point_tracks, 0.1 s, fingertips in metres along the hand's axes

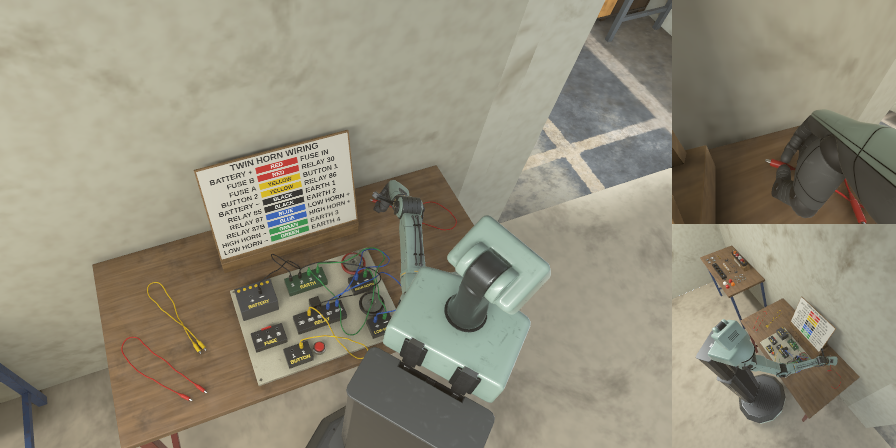R 148 -75 1911, -46 34 82, 38 -76 52, 0, tips 22 42 128, 25 65 131, 8 53 80, -13 50 71. Base. Camera 1574, 3 -56 -83
0: (396.1, 188.2, 1.813)
1: (376.3, 203.7, 1.906)
2: (378.2, 199.5, 1.917)
3 thumb: (0.022, 0.042, 0.128)
4 index: (0.025, 0.065, 0.131)
5 middle: (0.008, 0.053, 0.080)
6 ring: (-0.013, 0.050, 0.071)
base: (0.000, 0.000, 0.000)

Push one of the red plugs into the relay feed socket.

0: (396.3, 187.7, 1.811)
1: (376.3, 203.2, 1.904)
2: (378.2, 199.0, 1.914)
3 thumb: (0.023, 0.044, 0.127)
4 index: (0.026, 0.062, 0.130)
6 ring: (-0.013, 0.049, 0.071)
